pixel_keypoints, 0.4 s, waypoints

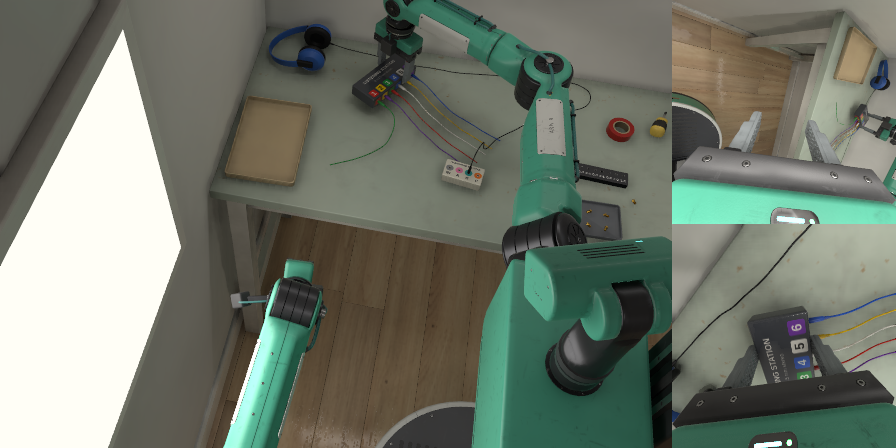R 142 -381 1753, -4 55 84, 72 60 -36, 70. L -71 110 1316, -3 -7 100, 14 -99 -7, 60. Camera 1314, 4 -54 -84

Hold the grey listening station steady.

R555215489536260487563282492 L464597517468540510463602517
